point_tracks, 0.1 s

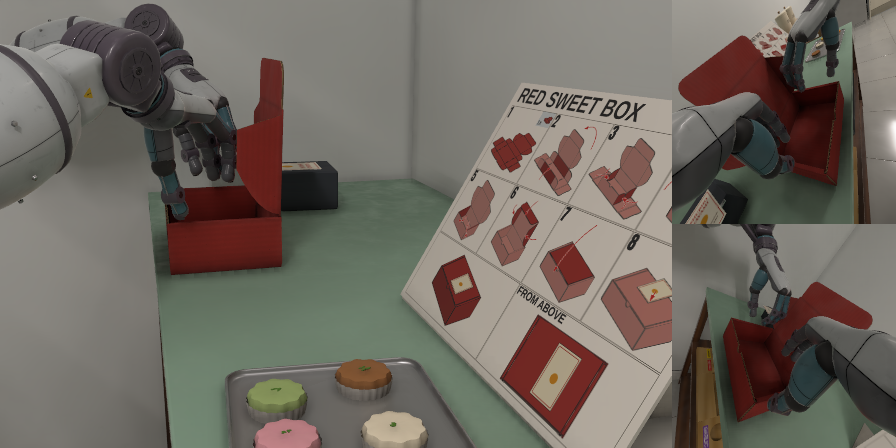R -189 -52 992, 14 84 52, 38 -53 75, 79, tips 21 8 154, 30 108 155, 6 108 155. L -216 -99 1185, 9 98 17, -78 -4 63, 26, tips 21 -35 153, 30 -81 154, 5 -81 154. Base. Camera 318, 0 -97 -25
0: (175.5, 104.6, 0.929)
1: (178.3, 203.5, 0.954)
2: (216.3, 168.0, 1.029)
3: (0.021, 0.008, 0.154)
4: (0.030, 0.108, 0.155)
5: (0.006, 0.108, 0.155)
10: (195.3, 89.2, 1.164)
11: (195.2, 163.0, 1.200)
12: (213.5, 162.7, 1.171)
13: (0.021, -0.035, 0.153)
14: (0.030, -0.081, 0.154)
15: (0.005, -0.081, 0.154)
base: (0.000, 0.000, 0.000)

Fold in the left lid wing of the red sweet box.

0: (190.9, 103.7, 0.971)
1: (186.1, 199.7, 0.978)
2: (221.3, 173.5, 1.063)
3: (0.021, 0.007, 0.154)
10: (189.2, 84.6, 1.214)
11: (194.9, 156.5, 1.238)
12: (209.2, 153.4, 1.210)
13: (0.021, -0.036, 0.153)
14: (0.030, -0.079, 0.154)
15: (0.005, -0.080, 0.154)
